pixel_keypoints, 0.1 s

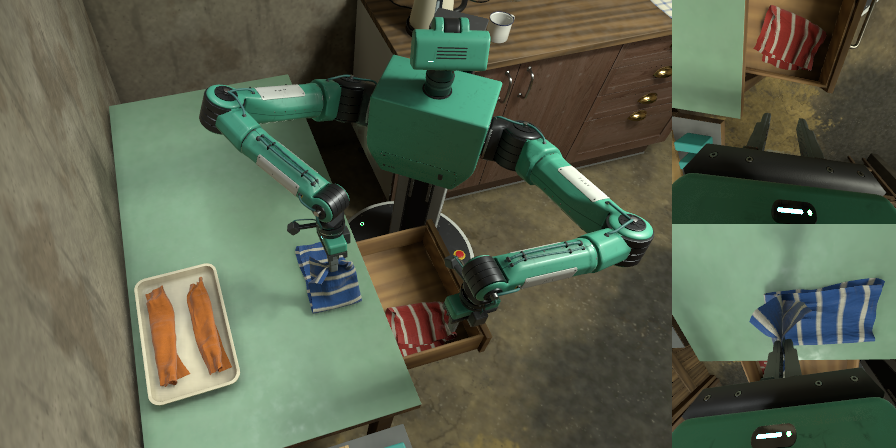R -8 106 1432, 3 75 67, -31 -63 72, 4. L 293 231 1294, -3 59 81, 95 -23 20, 39. Base. Camera 2139, 2 -60 -80

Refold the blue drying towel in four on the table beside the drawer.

R490501527495559521491547525 L636610500
